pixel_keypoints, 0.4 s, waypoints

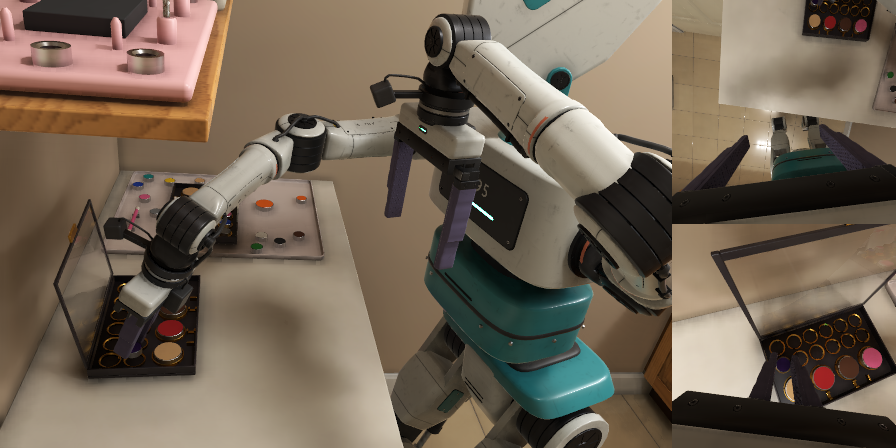R -319 182 907, -47 70 54, 31 -44 84, 25. L 113 12 808, -11 87 49, -40 -49 78, 128. Base. Camera 683, 11 -87 -49

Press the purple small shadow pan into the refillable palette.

R319605505291684516300671493 L597391500 B500500500
